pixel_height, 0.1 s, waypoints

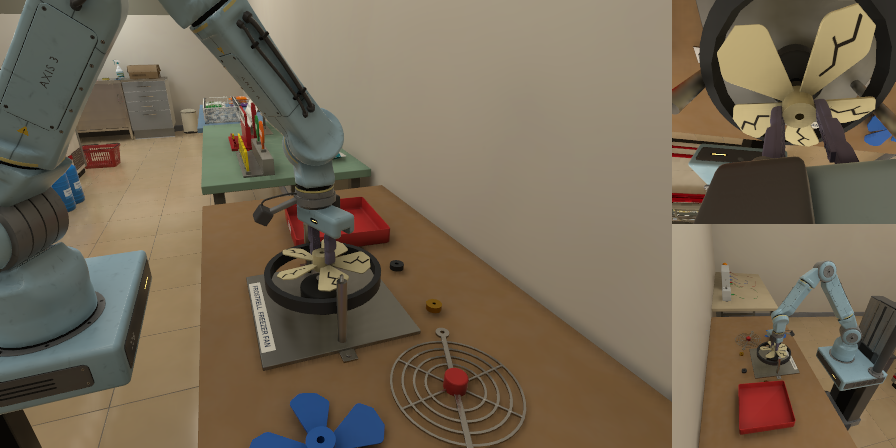R -38 319 596, 0 100 0, 64 0 -77, 30. Base. Camera 429, -1 41 91, 100 2 0

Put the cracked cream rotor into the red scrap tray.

R316237132500500499490 B500501500
